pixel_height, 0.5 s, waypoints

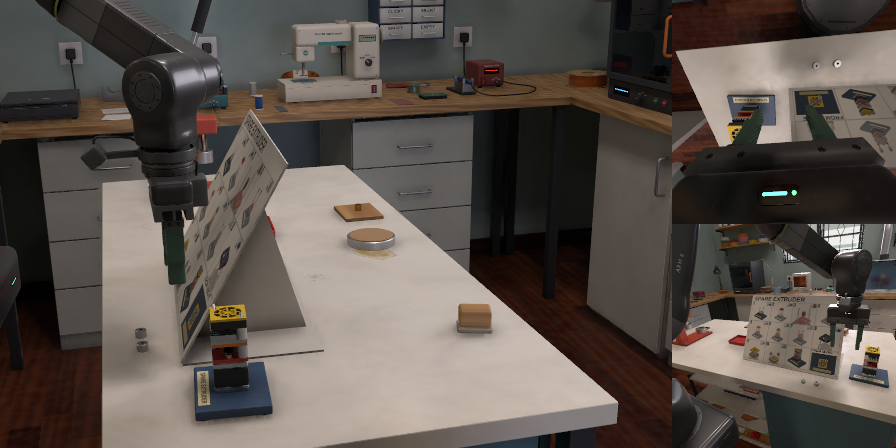R -210 373 1053, -1 100 0, -25 0 97, 62. Base. Camera 519, 0 29 96, 100 2 0

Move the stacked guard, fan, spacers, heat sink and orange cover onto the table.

R225287141500510499500 B500500500
